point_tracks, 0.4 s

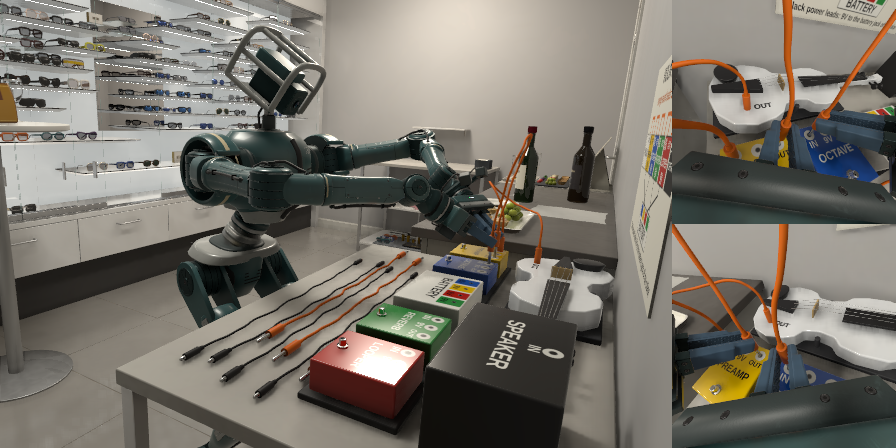R 337 36 1053, 84 52 18, 8 21 -97, 12. L 372 25 1114, 44 67 -60, -84 8 -54, 13. Base. Camera 1179, 4 -97 -22
0: (444.2, 211.1, 1.031)
1: (484.4, 237.5, 1.069)
2: (490.1, 241.1, 1.037)
10: (462.5, 200.8, 1.186)
11: (488.8, 234.1, 1.105)
12: (498.0, 232.8, 1.122)
base: (0.000, 0.000, 0.000)

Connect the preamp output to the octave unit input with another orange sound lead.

0: (442.9, 221.7, 1.036)
1: (483.9, 248.3, 1.068)
2: (487.5, 250.7, 1.048)
10: (461.5, 210.0, 1.191)
11: (489.4, 243.5, 1.113)
12: (495.1, 242.6, 1.124)
